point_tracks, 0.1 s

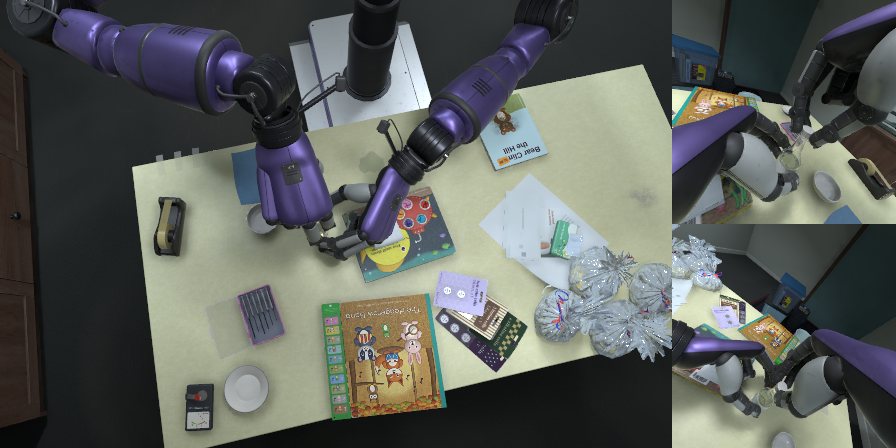R -48 -29 1002, 3 25 97, 26 93 -25, 14, tips 20 63 217, 42 101 219, 11 105 219, -17 75 98, -39 73 89. L -43 0 1107, -85 16 50, -4 -97 25, 44, tips 27 -47 217, 42 -117 219, 11 -119 219, -18 -75 98, -39 -73 89. Camera 1157, 0 -25 -97
0: (309.5, 194.1, 0.886)
1: (312.0, 203.6, 1.006)
2: (315.6, 217.3, 0.998)
3: (0.020, 0.063, 0.217)
4: (0.042, 0.101, 0.219)
5: (0.011, 0.105, 0.219)
6: (-0.017, 0.075, 0.098)
7: (-0.039, 0.073, 0.089)
10: (359.8, 214.9, 1.047)
11: (317.7, 210.8, 1.115)
12: (318.5, 235.6, 1.099)
13: (0.027, -0.047, 0.217)
14: (0.042, -0.117, 0.219)
15: (0.011, -0.119, 0.219)
16: (-0.018, -0.075, 0.098)
17: (-0.039, -0.073, 0.089)

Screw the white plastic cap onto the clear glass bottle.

0: (311.7, 194.7, 0.885)
1: (314.5, 206.5, 1.004)
2: (314.2, 215.0, 0.999)
3: (0.031, 0.090, 0.208)
4: (0.039, 0.089, 0.214)
5: (0.010, 0.089, 0.213)
7: (-0.038, 0.073, 0.089)
10: (360.1, 215.0, 1.049)
11: (318.1, 214.0, 1.115)
12: (318.8, 232.9, 1.103)
13: (0.029, -0.073, 0.210)
14: (0.040, -0.103, 0.215)
15: (0.010, -0.106, 0.215)
17: (-0.038, -0.073, 0.089)
